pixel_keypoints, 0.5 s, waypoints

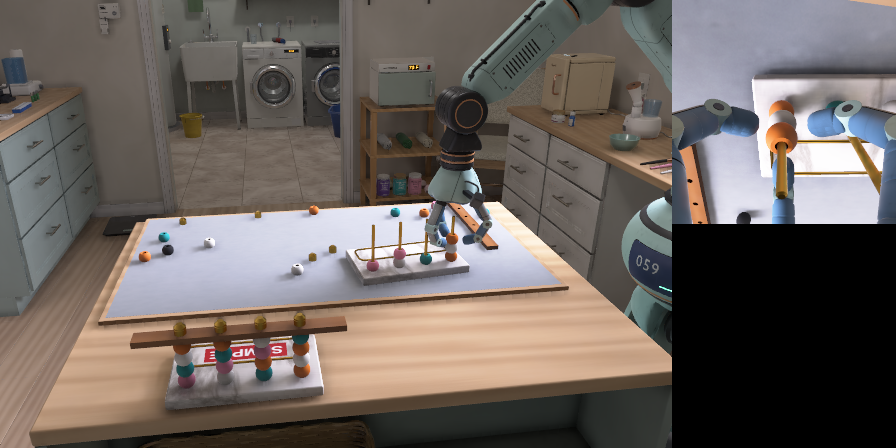R 218 34 1099, 0 93 38, -96 -10 26, 40, tips 0 -29 132, 24 14 132, -24 13 132. Base. Camera 516, -1 -92 -38

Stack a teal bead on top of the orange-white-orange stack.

R623374491633469492604465490t500501500i501500500m499500500 B500500500
